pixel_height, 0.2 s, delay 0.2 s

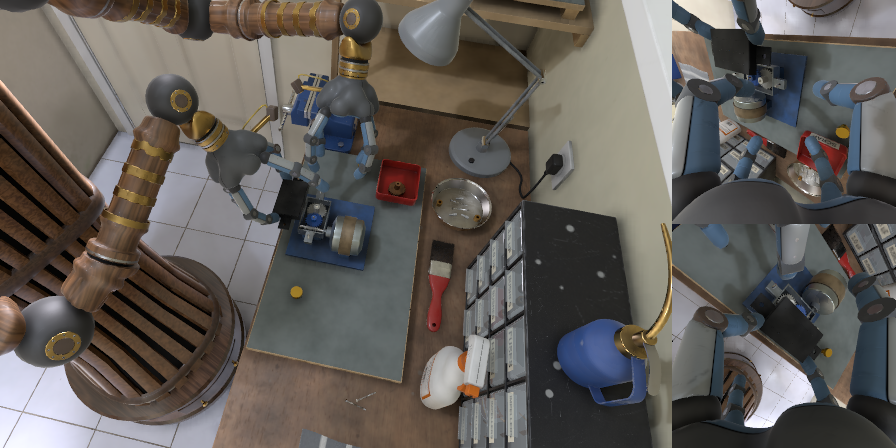R -95 722 473, 56 82 -12, -20 0 -98, 82, tips 0 -51 179, 115 0 177, 0 51 179, -115 0 177. L 34 712 562, -11 85 -52, -62 35 70, 112, tips 0 66 179, 67 0 179, 0 -65 179, -65 0 179. Camera 876, 3 87 49, 100 -4 0

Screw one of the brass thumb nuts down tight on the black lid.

R278194153500500500485t500513496i500500500m500481495r500500500 L350151161524503493464t500480500i481500500m500519500r519500500
